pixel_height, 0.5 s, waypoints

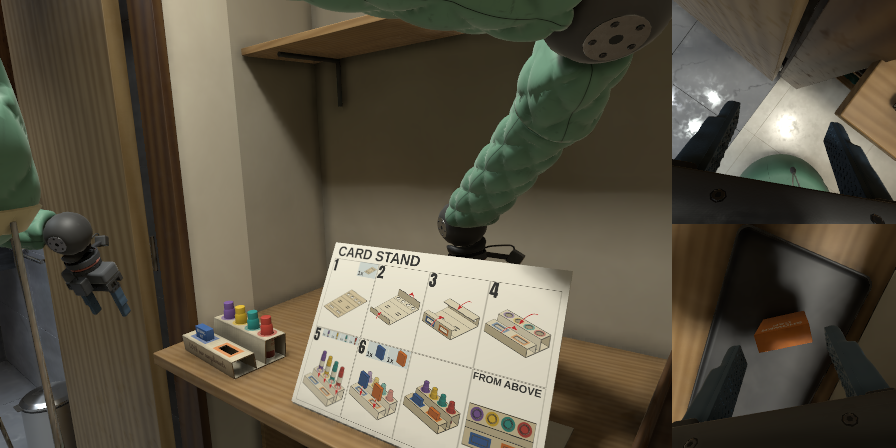R 251 373 857, 14 99 -1, -12 0 -99, 66. L -535 356 1034, 11 93 36, 96 0 -29, 71. Base. Camera 464, -1 18 98, 100 6 0

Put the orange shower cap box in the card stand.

R480344058500501500480 L109308108 B500500500
